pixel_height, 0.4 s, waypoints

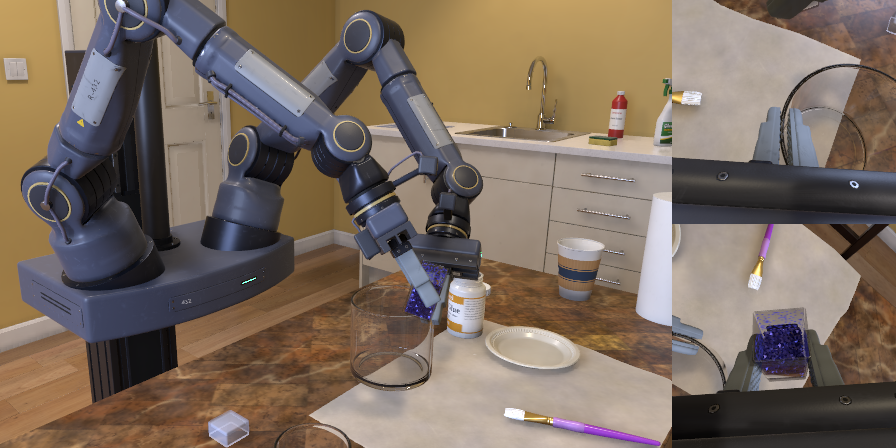R 120 284 704, 50 81 -31, -4 -33 -94, 36. L 142 349 791, -25 71 -66, -93 0 36, 6. Camera 457, 0 26 97, 100 -1 0

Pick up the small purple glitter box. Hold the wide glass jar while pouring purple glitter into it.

R379284173478483522497 L430313108500500500497
